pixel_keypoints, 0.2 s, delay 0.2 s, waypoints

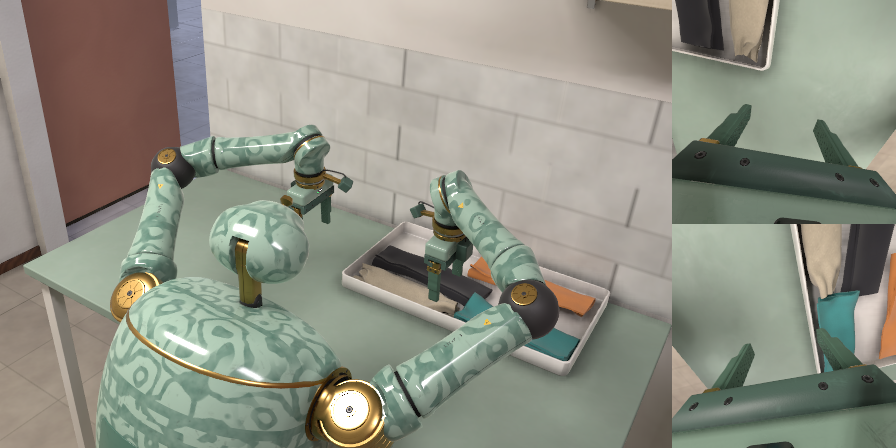R 222 117 1389, 3 83 56, 59 -46 66, 88. L -52 9 1560, 3 83 56, -58 47 -66, 88. Base. Camera 972, 2 -87 -50

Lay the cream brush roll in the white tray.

R608521458589621454617575463 L449434477435523474467485481 B500501500
